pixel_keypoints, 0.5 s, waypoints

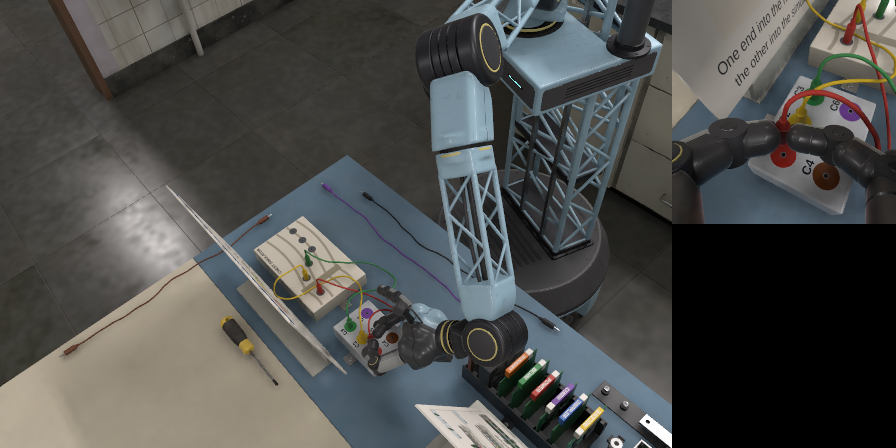R 72 225 1192, -68 15 72, 44 -70 56, 4, tips 0 -15 159, 30 99 175, 0 12 160, -30 99 175. Base. Camera 1157, -13 -63 -77

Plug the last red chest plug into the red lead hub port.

R586674507537679508541669505t500514491i500500500m500479487r500500500
